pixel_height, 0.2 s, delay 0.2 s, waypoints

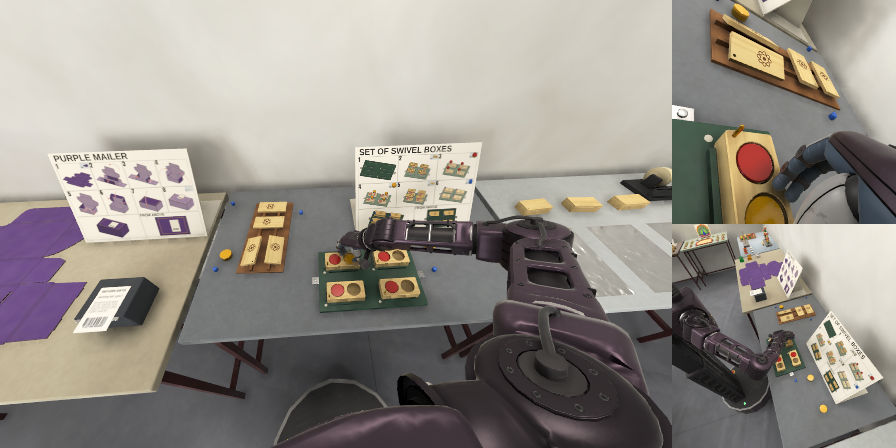R 41 596 385, 1 100 0, -76 0 65, 31, tips 13 20 103, 20 64 105, 5 63 104, -8 34 53, -18 33 48. Base. Camera 645, 0 75 66, 100 0 0

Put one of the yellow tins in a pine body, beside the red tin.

R351249078500500501519t499487501i501508500m500508501r500500502l500499502 B500500500
